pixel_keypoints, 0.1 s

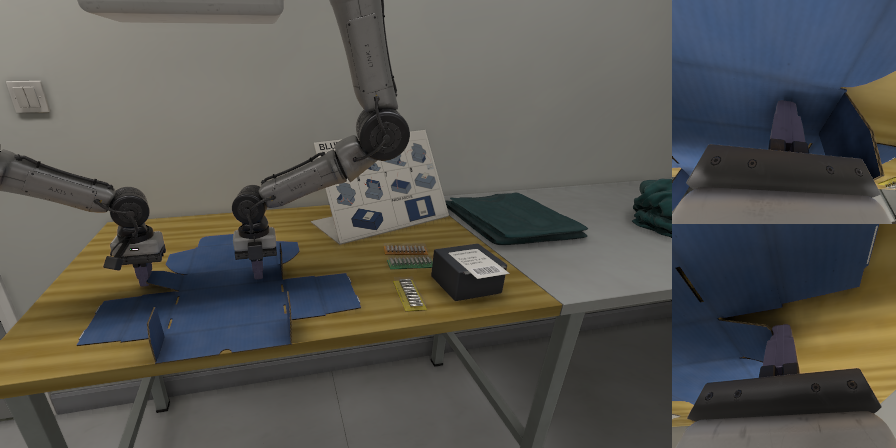R -436 123 857, 0 92 40, -98 8 -18, 0. L -188 115 907, 1 92 40, 98 -9 18, 0. Base. Camera 480, -1 -92 -40

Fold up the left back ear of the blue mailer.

R307492493323564494314565494 L418507504428573504417575503 B500500500
